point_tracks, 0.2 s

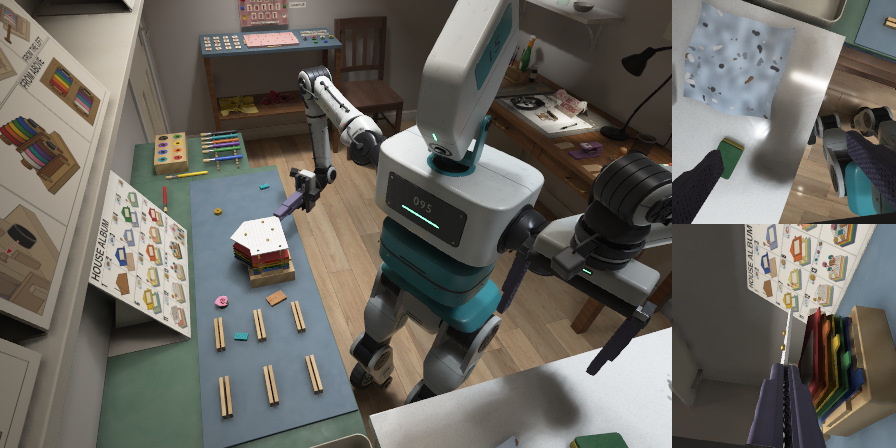R -168 -25 1220, -51 55 -66, -3 75 66, 3. L 311 159 607, -3 76 65, -68 -49 54, 128. Base. Camera 912, 3 -76 -65
0: (300.9, 193.8, 1.299)
1: (277.7, 211.5, 1.212)
2: (278.2, 217.5, 1.227)
10: (581.0, 276.4, 0.529)
11: (501.4, 301.2, 0.647)
12: (598.3, 365.6, 0.568)
base: (0.000, 0.000, 0.000)

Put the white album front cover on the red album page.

0: (301.0, 194.3, 1.299)
1: (277.9, 212.4, 1.214)
2: (278.3, 217.7, 1.227)
10: (581.4, 276.6, 0.529)
11: (501.7, 301.3, 0.647)
12: (598.7, 365.7, 0.567)
